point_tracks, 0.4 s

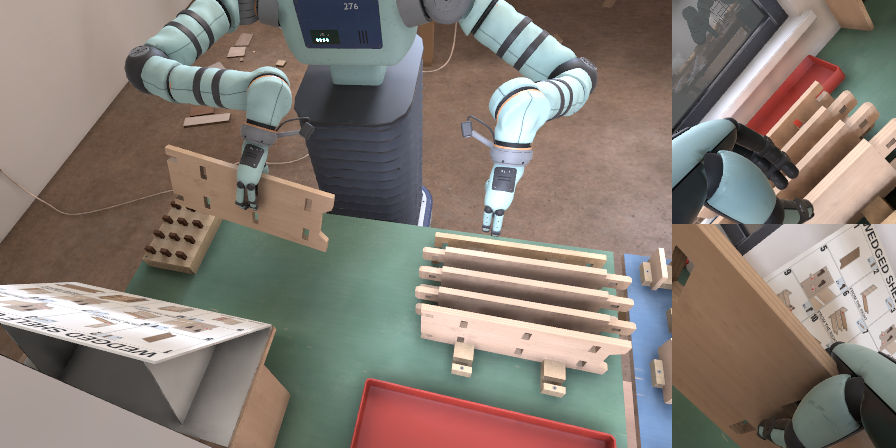R -156 -41 845, -11 67 73, -33 67 -66, 6, tips 12 27 104, 19 45 105, 3 46 105. L 277 -6 798, 15 57 81, 27 -81 52, 20, tips 13 -23 105, 18 -55 105, 4 -55 105. Base. Camera 1692, -15 -57 -81
0: (250.5, 151.3, 0.757)
1: (255.7, 196.8, 0.853)
2: (249.4, 205.7, 0.836)
3: (0.012, 0.027, 0.104)
4: (0.019, 0.045, 0.105)
5: (0.003, 0.046, 0.105)
10: (499.4, 175.8, 0.701)
11: (490.6, 210.6, 0.808)
12: (488.6, 228.5, 0.788)
13: (0.013, -0.023, 0.105)
14: (0.018, -0.055, 0.105)
15: (0.004, -0.055, 0.105)
base: (0.000, 0.000, 0.000)

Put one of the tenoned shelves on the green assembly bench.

0: (247.8, 155.6, 0.786)
1: (236.4, 205.7, 0.862)
2: (233.7, 211.4, 0.846)
3: (0.014, 0.052, 0.093)
4: (0.017, 0.031, 0.098)
5: (0.004, 0.039, 0.102)
10: (498.2, 181.0, 0.705)
11: (489.6, 215.4, 0.812)
12: (487.7, 233.1, 0.792)
14: (0.018, -0.055, 0.106)
